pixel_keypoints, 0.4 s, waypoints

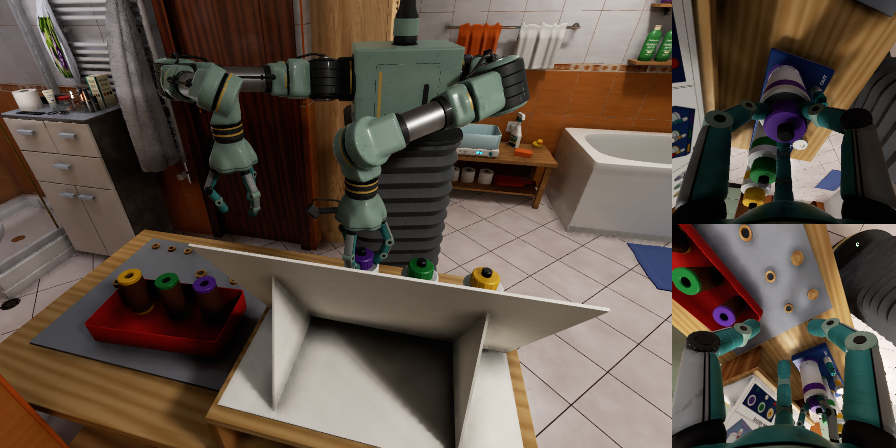R -208 -45 758, 2 83 55, 96 -16 21, 62, tips 0 -39 147, 34 19 147, -33 19 147. L 49 69 691, 2 84 55, -53 -45 72, 39, tips 0 27 145, 20 -14 144, -26 -16 146. Base. Camera 626, -2 -83 -55

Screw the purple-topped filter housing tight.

R396391501389472502423465500t500500500i499500500m500499500 L524471505521531514525563494t500505500i507498501m497497499 B500500500
